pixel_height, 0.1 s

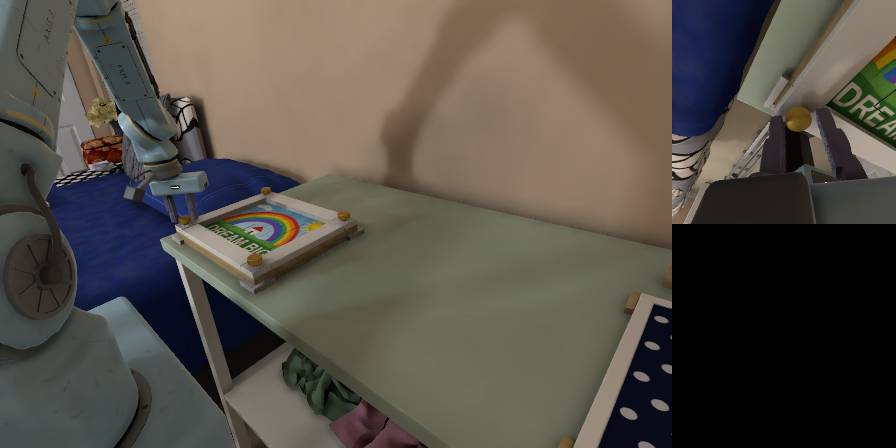R -366 286 721, 0 100 0, 100 0 -1, 30. Base. Camera 341, -4 42 91, 100 10 0

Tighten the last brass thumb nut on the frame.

R176216056500442500500
